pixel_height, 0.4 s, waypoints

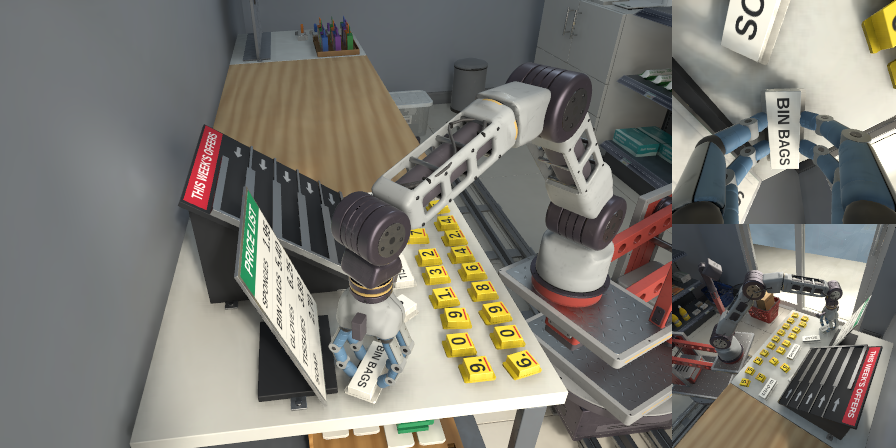R 30 602 522, 0 100 -1, 90 -1 -43, 31, tips 18 -23 146, 18 24 146, -18 23 146, -18 -23 146. Base. Camera 629, -2 55 84, 100 4 0

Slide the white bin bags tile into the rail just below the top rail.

R367326096499523506485t500511496i500485495m500485495r500515494 B500500500
